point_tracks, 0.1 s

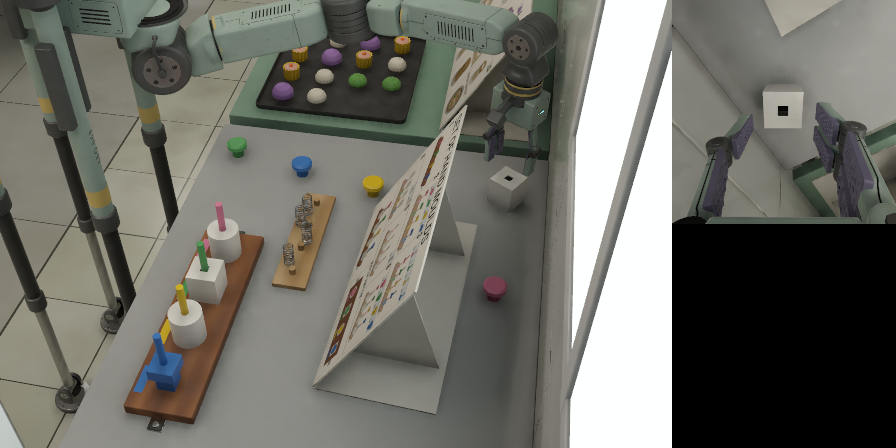R 318 -121 1526, 2 72 69, -72 -47 51, 64. Base. Camera 1081, -2 -72 -69
0: (519.1, 102.0, 1.443)
1: (530.0, 166.4, 1.505)
2: (491.5, 146.6, 1.548)
base: (0.000, 0.000, 0.000)

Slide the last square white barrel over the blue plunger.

0: (518.4, 106.2, 1.451)
1: (529.7, 170.3, 1.512)
2: (491.3, 150.8, 1.555)
